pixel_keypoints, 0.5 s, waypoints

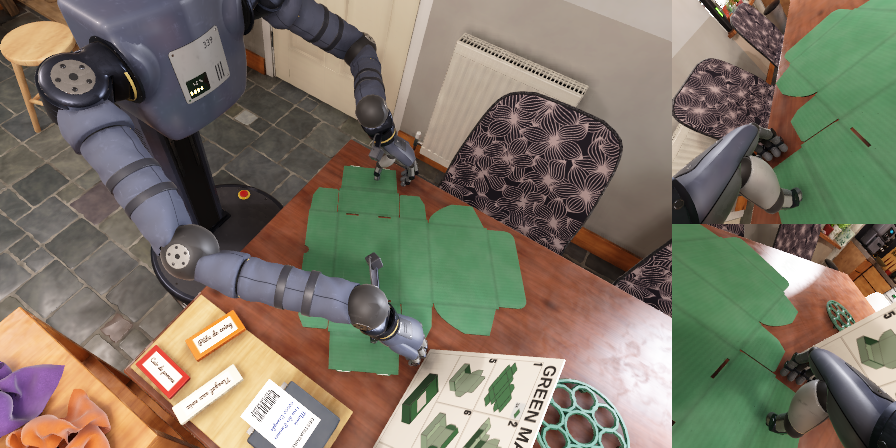R 116 242 858, -19 53 83, 98 16 12, 56, tips 15 11 124, 21 82 125, 4 82 125, -13 83 122, -28 84 109. L 145 -120 1093, -19 53 83, -98 -16 -12, 56, tips 15 -12 125, 21 -82 125, 4 -82 125, -12 -83 122, -27 -85 109. Base. Camera 1612, 6 -54 -84

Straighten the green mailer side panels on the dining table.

R552639503516664502554671503t500499500i500501500m500501500r500501500 L551382504525424504549432504t500500500i500501500m500500500r500500500 B500500500
